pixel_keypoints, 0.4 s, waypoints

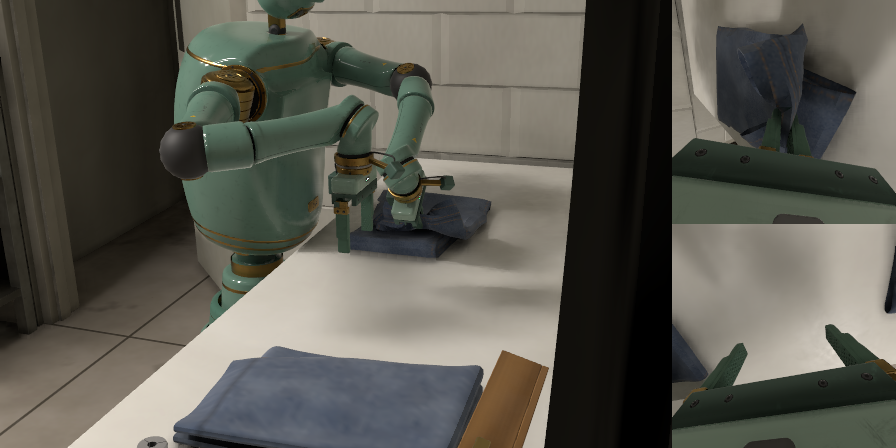R 36 19 1592, 3 94 33, -36 32 -88, 110. L 177 -9 1899, 26 49 83, -25 86 -44, 10. Base. Camera 700, -4 -94 -33

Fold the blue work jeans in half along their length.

R517419500 L570452499579504499581492498
